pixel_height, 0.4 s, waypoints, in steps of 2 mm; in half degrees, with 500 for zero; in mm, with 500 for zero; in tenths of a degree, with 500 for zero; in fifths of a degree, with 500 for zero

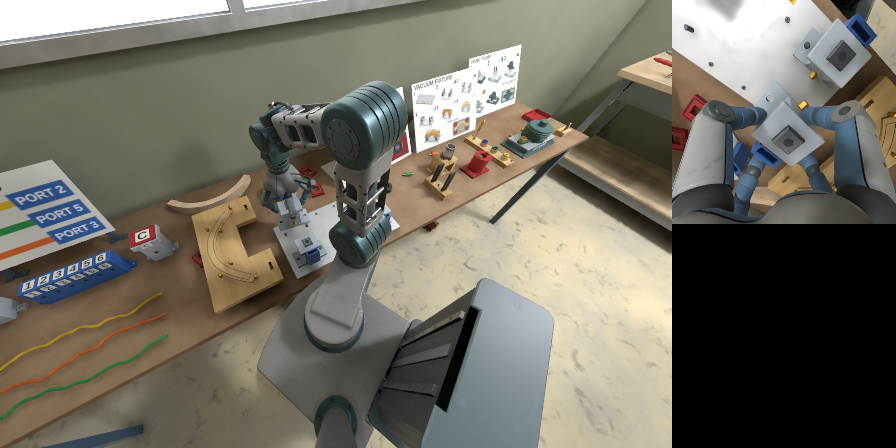R -155 572 473, 0 100 0, -92 0 -38, 66, tips 0 -43 156, 44 0 157, 0 41 156, -45 0 157. Base. Head -55 55. Camera 1546, 0 82 57, 100 0 0

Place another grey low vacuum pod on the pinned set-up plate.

R290212469500487500485t500517495i470500489m499471488r531500489 B500500500
